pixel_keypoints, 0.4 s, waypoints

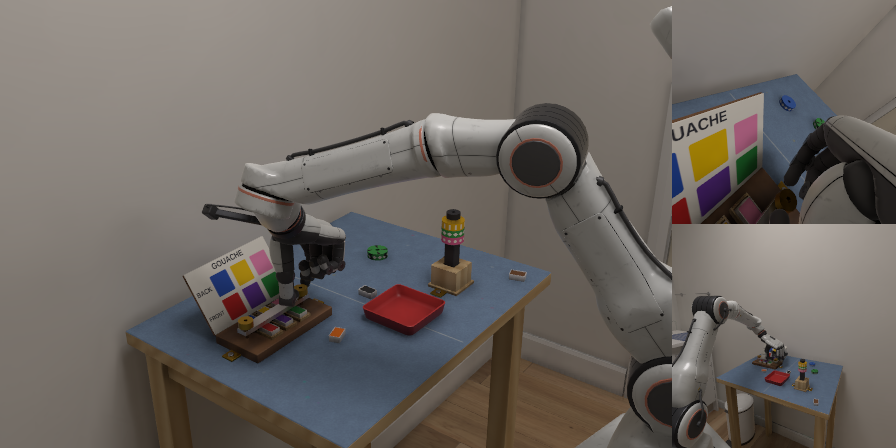R -62 126 1405, 4 91 42, 37 -41 84, 17, tips 24 39 155, 24 95 156, 8 61 105, -14 57 94, -30 55 84. Camera 739, -3 -91 -42

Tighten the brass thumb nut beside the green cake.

R463513498463609500471596497t500502500i500497500m500500500l500500500
